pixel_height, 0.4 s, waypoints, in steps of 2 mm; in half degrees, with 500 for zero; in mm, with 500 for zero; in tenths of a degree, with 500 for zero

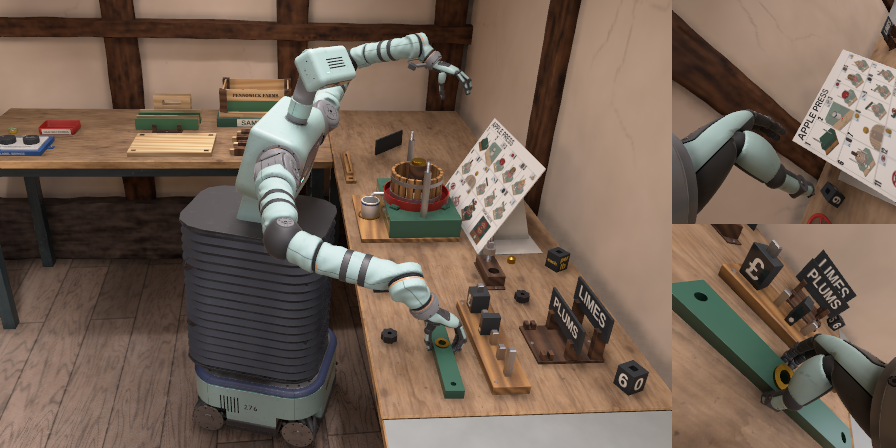R 263 894 1126, 0 100 0, 100 0 4, 39, tips 13 12 105, 18 66 106, 3 63 106. L 403 577 2021, 30 94 -16, -84 34 42, 71, tips 13 3 105, 18 -81 105, 3 -81 105. Base. Camera 1689, 1 47 88, 100 -3 0

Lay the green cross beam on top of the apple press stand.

R441345398500500500480t502527493i499480495m500491497 L454093556500500500501t501500500i500500500m500500500 B500500500
